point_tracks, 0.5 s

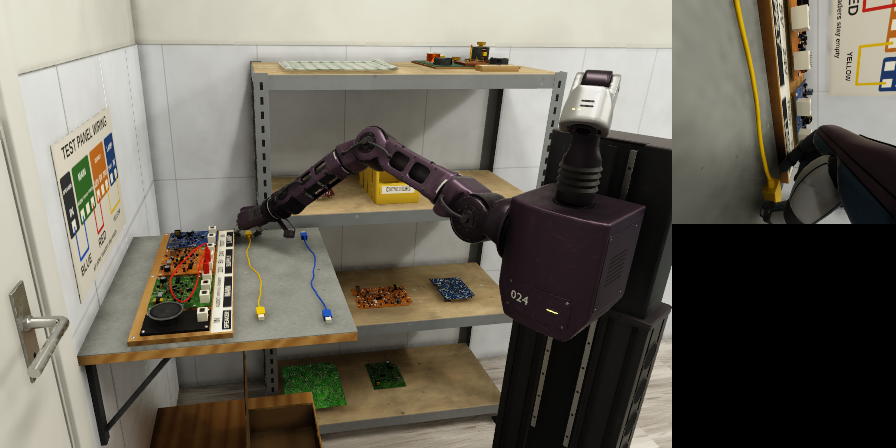R -247 27 1424, -25 43 87, -96 2 -29, 21, tips 13 16 104, 13 63 105, 5 36 62, -8 34 55, -18 32 50. Base. Camera 1434, 2 -93 -37
0: (250.9, 213.4, 1.320)
1: (253.6, 232.7, 1.430)
2: (238.8, 233.1, 1.418)
3: (0.013, 0.016, 0.104)
4: (0.013, 0.063, 0.105)
5: (0.005, 0.036, 0.062)
6: (-0.008, 0.034, 0.055)
7: (-0.018, 0.032, 0.050)
base: (0.000, 0.000, 0.000)

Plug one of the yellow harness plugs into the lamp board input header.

0: (250.7, 214.8, 1.322)
1: (252.3, 233.9, 1.431)
2: (239.9, 234.3, 1.421)
3: (0.013, 0.020, 0.104)
4: (0.013, 0.058, 0.105)
7: (-0.017, 0.032, 0.050)
